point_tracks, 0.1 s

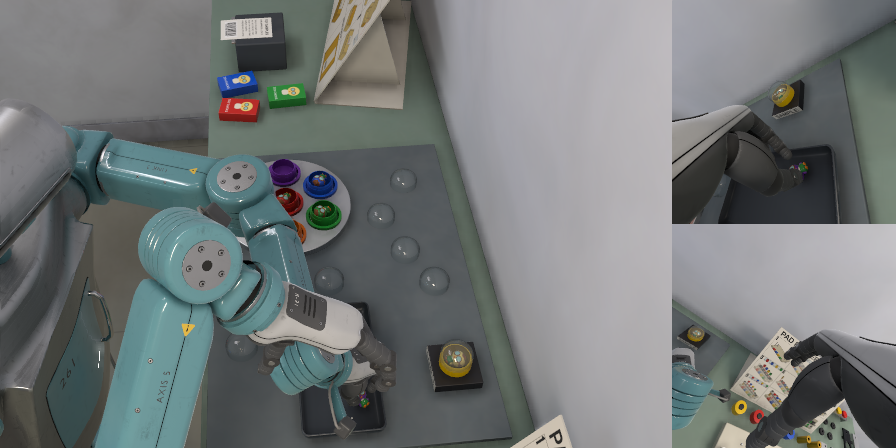R -12 146 759, 0 66 75, 100 5 -5, 96, tips 15 -12 123, 21 106 124, 4 106 125. L 41 247 1103, -4 63 77, -76 49 -43, 8, tips 15 -30 124, 15 -63 126, 6 -43 74. Base. Camera 1896, 0 -66 -75
0: (320.7, 298.2, 0.669)
1: (265.9, 364.5, 0.762)
2: (380.4, 370.8, 0.757)
3: (0.015, -0.012, 0.123)
4: (0.021, 0.106, 0.124)
5: (0.004, 0.106, 0.125)
10: (368.9, 350.1, 1.010)
11: (355.9, 396.6, 1.097)
12: (370.0, 385.5, 1.109)
13: (0.015, -0.030, 0.124)
14: (0.015, -0.063, 0.126)
15: (0.006, -0.043, 0.074)
base: (0.000, 0.000, 0.000)

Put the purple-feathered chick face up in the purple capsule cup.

0: (320.7, 298.2, 0.669)
1: (266.0, 364.5, 0.762)
2: (380.4, 370.8, 0.757)
10: (368.6, 354.4, 1.019)
11: (355.7, 400.2, 1.106)
12: (369.8, 389.1, 1.118)
